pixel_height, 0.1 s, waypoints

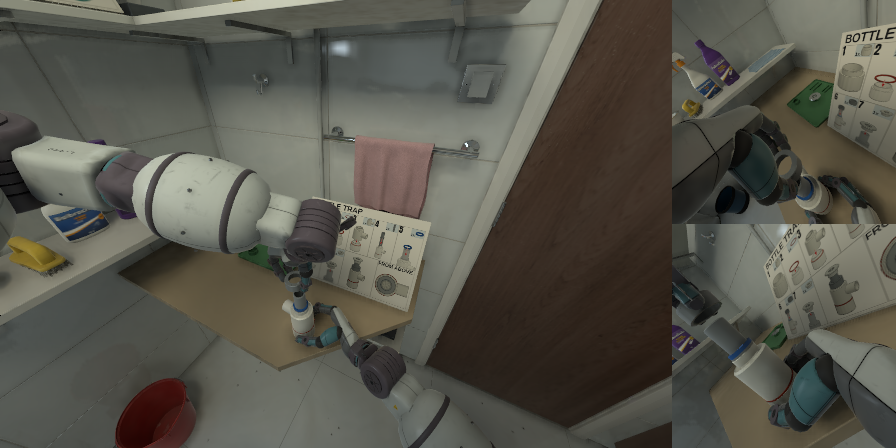R -93 632 377, -95 30 11, 11 0 99, 58, tips 23 19 153, 31 96 155, 7 98 155. L -109 443 393, 1 100 2, 77 0 -64, 45, tips 21 -22 153, 34 -87 154, 9 -87 154. Base. Camera 657, 0 57 82, 100 0 0

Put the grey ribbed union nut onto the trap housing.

R304325022500500500486t499536491i499477495m499488497 L296285203498497500486t501482497i499508498m500508498 B500500500
